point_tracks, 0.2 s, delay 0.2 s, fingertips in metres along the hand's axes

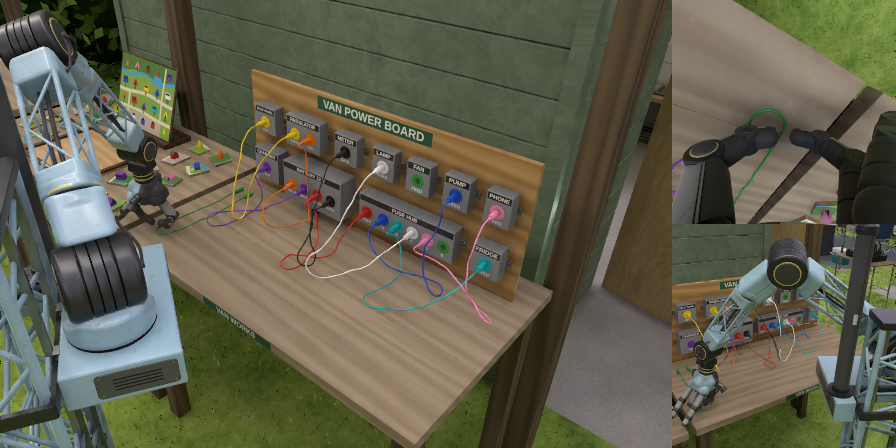R -550 0 1767, -1 75 66, -95 -22 23, 13, tips 0 -19 157, 30 122 159, 0 17 160, -30 125 157. Base. Camera 985, 1 -84 -54
0: (147.9, 192.4, 1.688)
1: (160.6, 224.3, 1.763)
2: (151.2, 222.0, 1.771)
3 thumb: (0.000, -0.019, 0.157)
4 index: (0.030, 0.122, 0.159)
5 middle: (0.000, 0.017, 0.160)
6 ring: (-0.030, 0.125, 0.157)
base: (0.000, 0.000, 0.000)

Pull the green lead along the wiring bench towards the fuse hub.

0: (148.3, 197.8, 1.698)
1: (161.0, 229.2, 1.774)
2: (151.6, 226.8, 1.781)
4 index: (0.030, 0.125, 0.156)
6 ring: (-0.030, 0.125, 0.156)
